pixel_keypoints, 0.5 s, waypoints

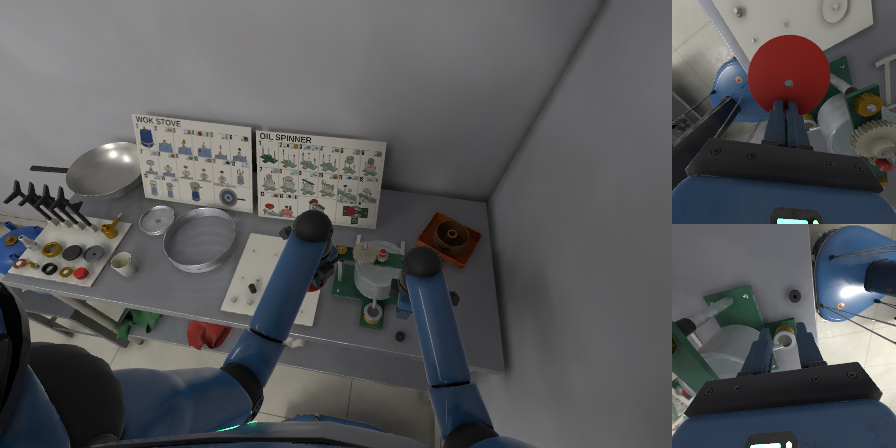R 170 211 839, 0 58 81, -21 79 -57, 35. L -45 141 832, 0 59 81, 75 -54 39, 7. Base. Camera 951, 0 -58 -81

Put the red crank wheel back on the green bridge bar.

R572635580567644570563673573 L507476496508517497504524497 B500500500
